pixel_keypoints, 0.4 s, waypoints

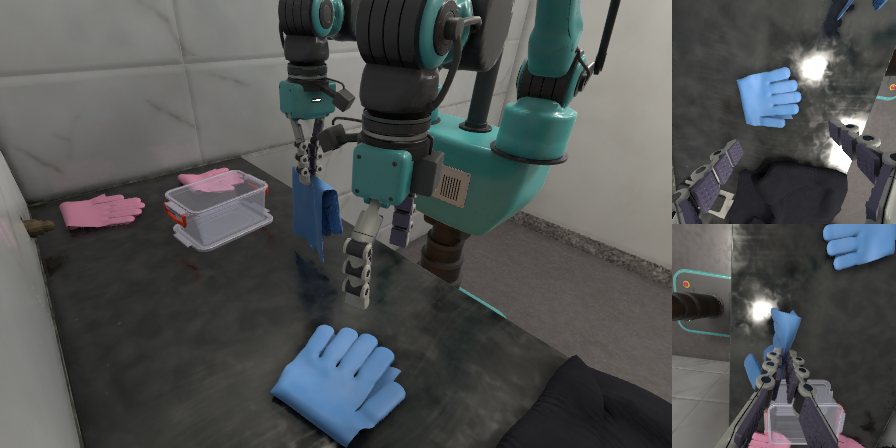R -49 -93 658, -2 86 51, -81 29 -51, 6. L 53 56 424, -2 85 52, 48 -45 76, 116. Camera 450, 2 -85 -52

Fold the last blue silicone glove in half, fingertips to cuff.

R472324500480420503467426499 L552431500
